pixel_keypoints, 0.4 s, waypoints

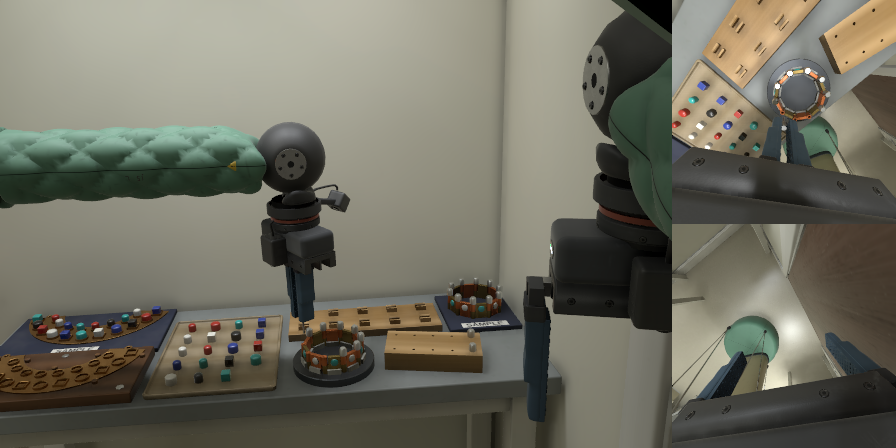R 193 119 384, 5 95 30, 96 3 -26, 110. L -45 116 805, 6 95 30, 56 22 -80, 8. Base. Camera 1256, -6 -95 -30

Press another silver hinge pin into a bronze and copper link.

R816509501691757501886788501 L457504502468633506460626498 B500500500
